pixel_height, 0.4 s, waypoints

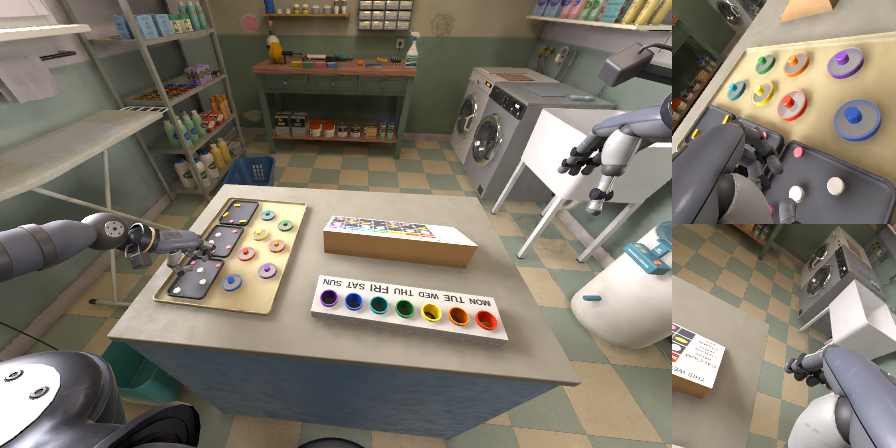R 385 214 327, 0 100 0, 34 0 94, 96, tips 15 -12 123, 21 106 124, 4 106 125, -13 107 122, -28 104 102. L -368 525 411, 0 100 0, -66 0 -76, 14, tips 18 -27 106, 18 -67 107, 6 -44 74, -10 -40 66, -21 -39 60. Base. Head 20 42. Camera 553, 0 67 74, 100 0 0

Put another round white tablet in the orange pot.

R580184339 L201271002500500500501t500500500i500500500m500500500r500500499l500500500 B500500500
